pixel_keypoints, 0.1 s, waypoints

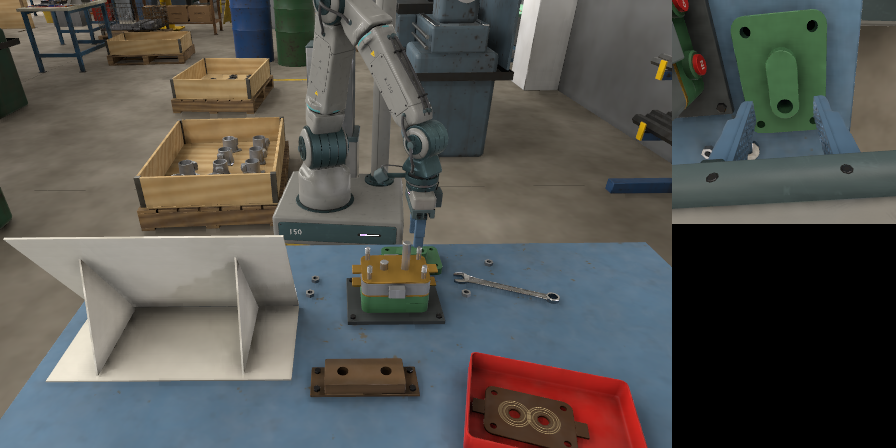R 180 25 1052, 0 86 50, 0 -50 86, 50. Base. Camera 635, -1 -86 -51

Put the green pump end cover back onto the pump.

R580452507578536508574511507 B499500500
